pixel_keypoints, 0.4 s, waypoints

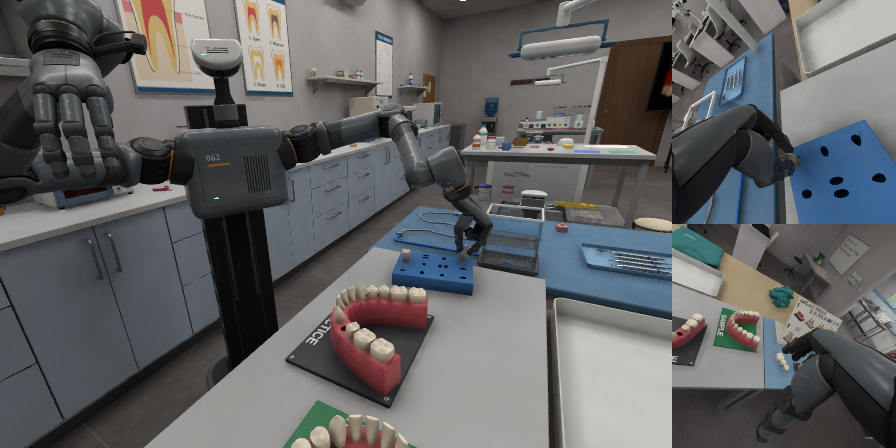R -298 -83 409, 4 94 34, 49 27 -83, 96, tips 17 -13 122, 29 106 123, 6 107 125, -18 107 121. L 331 60 809, -15 90 41, -98 -18 3, 0, tips 16 -34 123, 24 -57 124, 6 -44 71, -13 -40 63. Base. Camera 410, -5 -94 -33

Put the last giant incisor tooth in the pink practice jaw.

R240246500 L638429431617498445626502439t502492498i499508497m500500496r500499496 B500500500
